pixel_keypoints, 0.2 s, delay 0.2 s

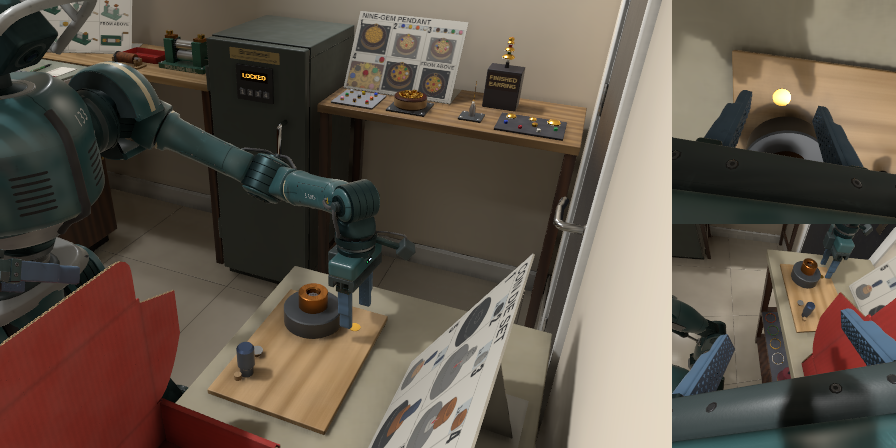R -365 69 735, 56 14 82, 83 -14 -55, 110. L 35 150 1042, 1 89 45, -47 40 -78, 64. Camera 700, 3 -87 -50

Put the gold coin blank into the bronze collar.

R118571500 L522549502509655506528615506
